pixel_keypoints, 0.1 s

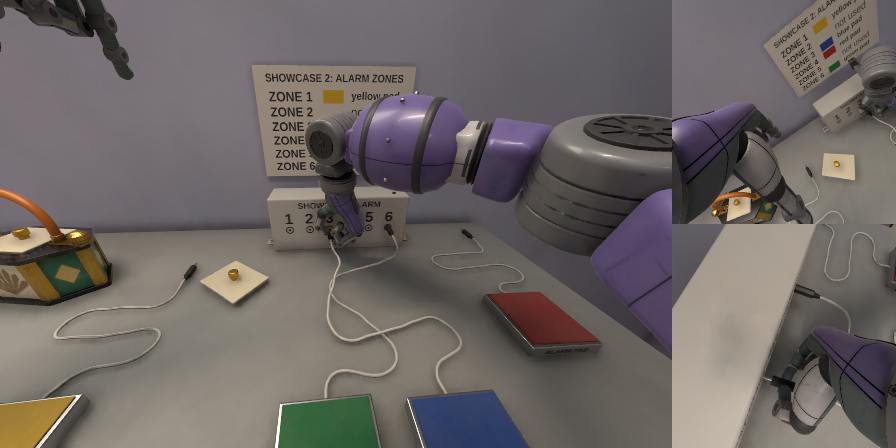R -17 32 491, -53 62 58, 83 51 22, 1, tips 17 35 106, 18 57 108, 6 45 64, -10 43 56. L -229 -146 193, 0 90 45, 5 44 -89, 71, tips 15 12 123, 15 -104 124, 6 -43 75, -10 -40 66. Base. Head -3 26. Camera 294, 0 -90 -45

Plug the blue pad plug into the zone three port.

R524466501488518503494523500t501506498i501494496m500500500r500500500 L140063500165221487281262508t500500500i500498500m500500500r500500500
